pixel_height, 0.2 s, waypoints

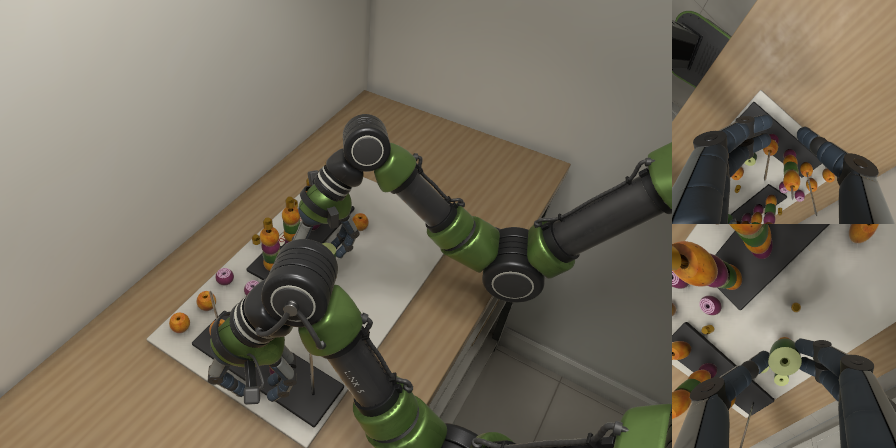R -19 757 681, 0 100 0, 93 0 37, 26, tips 0 -22 145, 12 20 146, -12 22 146. L -110 707 382, 0 100 0, -100 0 -8, 27, tips 0 23 145, 12 -21 146, -12 -21 146. Base. Camera 900, 0 71 70, 100 0 0

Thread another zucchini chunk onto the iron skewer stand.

R308268162500491500485t500507498i500494498m500494499 L256385193500500500501t500500500i500500500m500500500 B500500500
